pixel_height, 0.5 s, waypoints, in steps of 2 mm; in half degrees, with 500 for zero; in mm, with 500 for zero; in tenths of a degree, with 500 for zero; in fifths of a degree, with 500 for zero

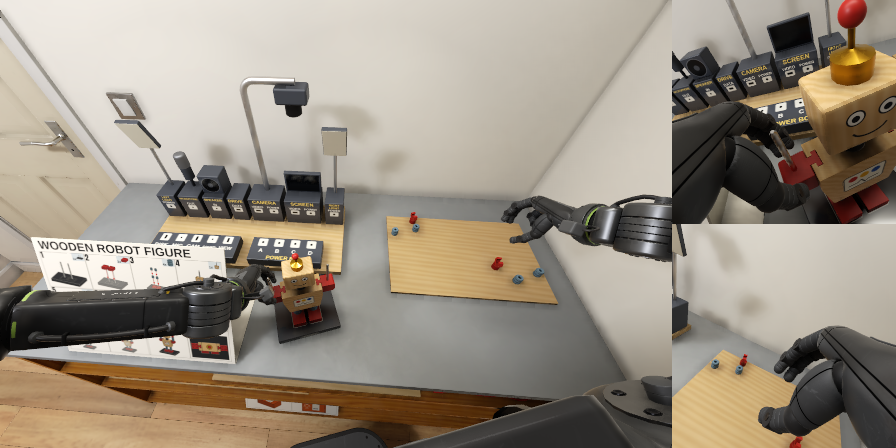R 354 409 355, -32 93 19, 10 -17 98, 35, tips 13 15 104, 20 63 105, 5 63 105, -8 34 55, -18 33 50. L -144 543 290, 37 92 10, 27 0 -96, 36, tips 13 -15 104, 20 -63 105, 5 -64 106, -9 -35 51, -18 -33 48. Base. Head -12 48. Camera 1541, 0 74 67, 100 0 0

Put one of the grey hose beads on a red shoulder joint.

R511227566500500500499t500499500i500500500m500500500r500500500l500500500 L243244569514502505500t500500500i500500500m500501500r500501504l500500502 B500500500
